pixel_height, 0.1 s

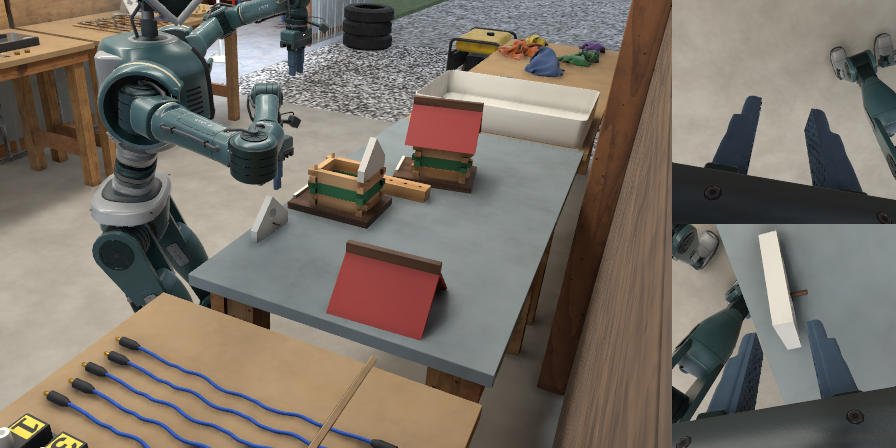R -139 601 1349, 1 100 0, 87 -1 -48, 35. L -105 453 1853, -1 100 0, -45 0 -89, 35. Base. Camera 736, 2 47 89, 100 -4 0

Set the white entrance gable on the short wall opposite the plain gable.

R268184127500500500500 L295069282 B500500500
